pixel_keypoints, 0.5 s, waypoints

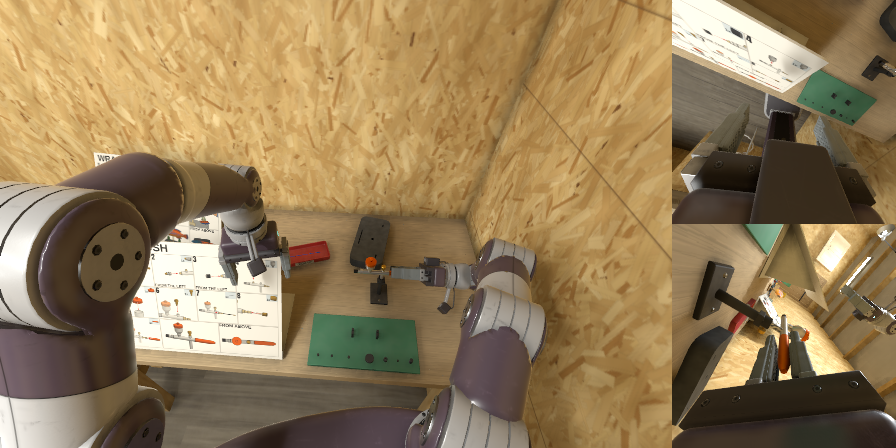R 161 131 845, -100 -6 5, -5 0 -100, 20. L -152 99 628, 0 70 72, 99 -12 12, 94. Base. Camera 812, 0 -69 -72

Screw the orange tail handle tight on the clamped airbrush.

R602575496558561484558582509 L413512499453566500396578500 B500500500
